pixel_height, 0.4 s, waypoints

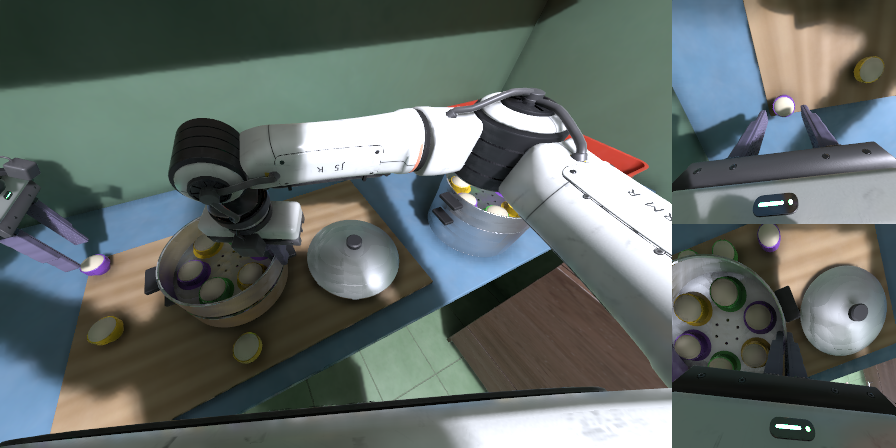R -110 378 232, 3 98 20, 100 -2 -6, 5. L -559 403 261, 0 100 0, 41 -1 -91, 62. Base. Head -4 50. Camera 489, 0 77 64, 100 0 0

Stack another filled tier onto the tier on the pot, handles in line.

R315235152500501503496 L072250086 B500500500
